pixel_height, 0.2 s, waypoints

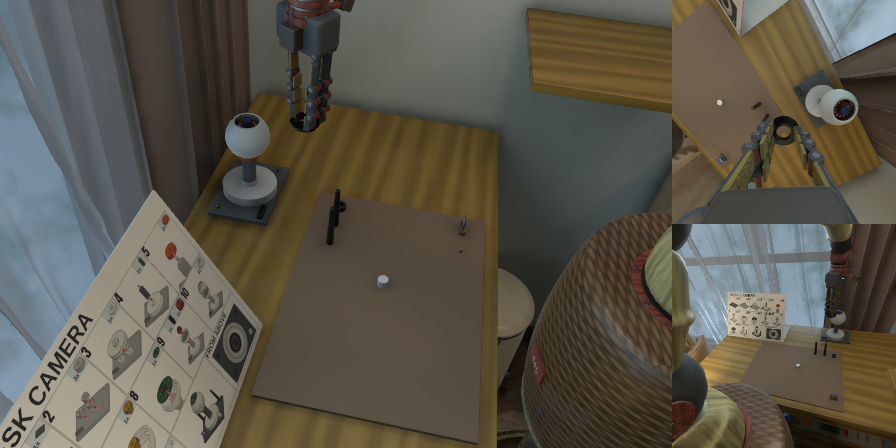R -15 576 873, 0 100 0, -76 1 66, 32. Camera 829, 4 69 72, 100 -6 0

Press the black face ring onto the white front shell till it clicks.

R278097255501497501488
